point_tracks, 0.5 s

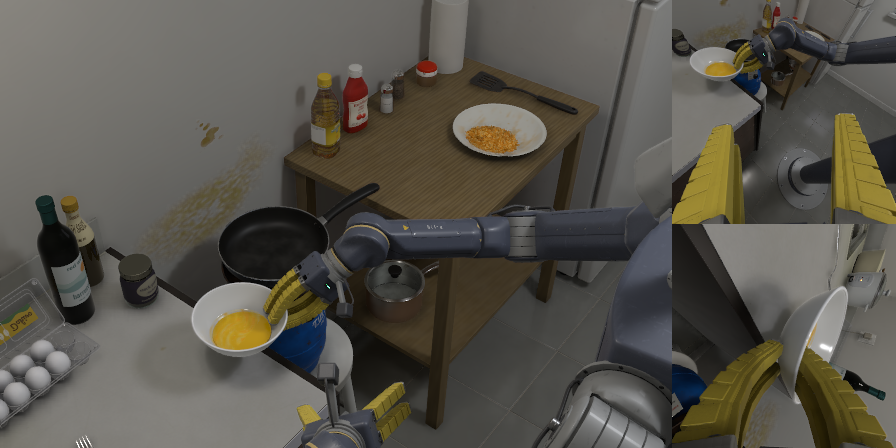R -120 182 1666, -75 64 17, -56 -47 -68, 2. L 26 264 1248, 15 -13 98, 95 -26 -18, 110. Camera 1298, -1 -76 -65
0: (318.9, 278.5, 1.645)
1: (275.8, 320.1, 1.673)
2: (268.7, 315.5, 1.658)
10: (341.4, 438.0, 1.130)
11: (396.9, 396.4, 1.236)
12: (310.8, 416.8, 1.260)

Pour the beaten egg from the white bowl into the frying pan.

0: (338.4, 240.8, 1.721)
1: (294.3, 275.1, 1.761)
2: (288.2, 270.0, 1.749)
10: (341.4, 437.9, 1.130)
11: (396.9, 396.4, 1.236)
12: (310.8, 416.7, 1.260)
